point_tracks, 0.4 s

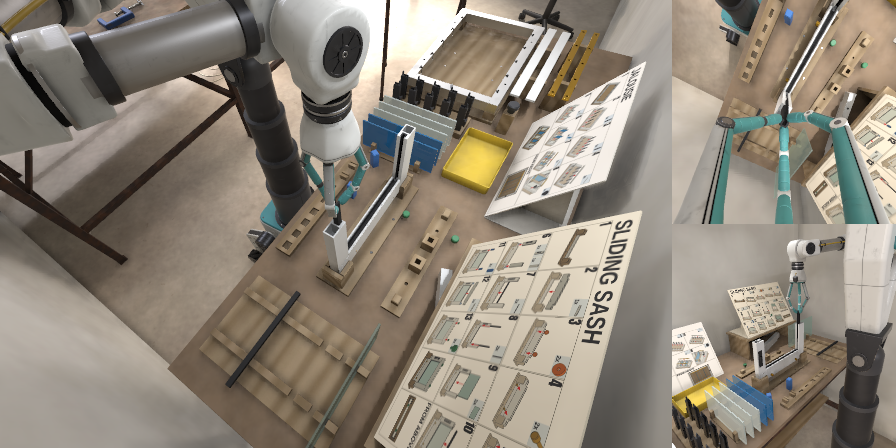R -1 -39 574, 4 51 86, 82 47 -32, 10, tips 0 -10 198, 10 6 199, -10 6 199. Base. Camera 1590, -7 -50 -86
0: (330.4, 154.2, 0.471)
1: (327.4, 197.4, 0.579)
2: (341.1, 204.9, 0.569)
3: (0.000, -0.010, 0.198)
4: (0.010, 0.006, 0.199)
5: (-0.010, 0.006, 0.199)
base: (0.000, 0.000, 0.000)

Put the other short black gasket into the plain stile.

0: (332.4, 177.0, 0.520)
1: (331.8, 214.5, 0.626)
2: (340.3, 219.3, 0.619)
3: (0.000, -0.008, 0.198)
4: (0.002, 0.004, 0.197)
5: (-0.003, 0.004, 0.197)
